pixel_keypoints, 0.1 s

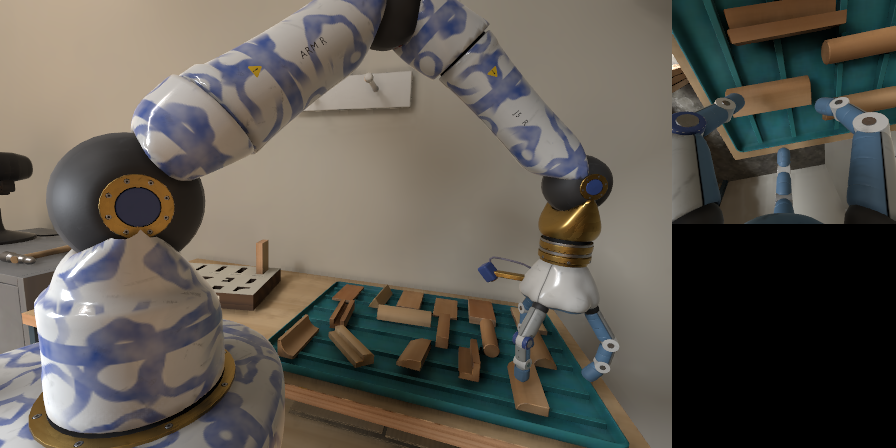R 304 194 483, -1 98 22, 87 -10 48, 87, tips 0 -57 147, 41 24 146, -43 25 147. Base. Camera 314, 3 -99 -15

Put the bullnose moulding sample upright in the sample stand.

R721580500687708522725683493t500509500i490494500m510494500 B500500500
